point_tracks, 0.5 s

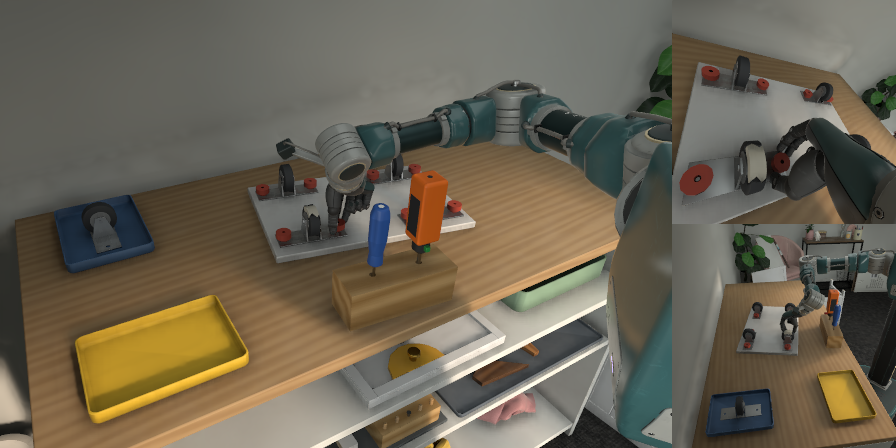R 2 -5 973, -13 82 55, 29 -50 81, 31, tips 15 24 124, 23 69 125, 6 70 125, -10 40 65, -22 39 59. Base. Camera 557, 3 -84 -54
0: (344.7, 165.4, 0.906)
1: (332.3, 227.1, 0.952)
2: (339.9, 214.0, 0.993)
3: (0.015, 0.024, 0.124)
4: (0.023, 0.069, 0.125)
5: (0.006, 0.070, 0.125)
6: (-0.010, 0.040, 0.065)
7: (-0.022, 0.039, 0.059)
base: (0.000, 0.000, 0.000)

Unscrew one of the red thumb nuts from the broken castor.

0: (344.6, 165.0, 0.906)
1: (334.7, 223.6, 0.962)
2: (338.4, 216.5, 0.984)
3: (0.017, 0.046, 0.118)
4: (0.022, 0.058, 0.123)
5: (0.006, 0.059, 0.122)
6: (-0.010, 0.040, 0.063)
7: (-0.021, 0.040, 0.056)
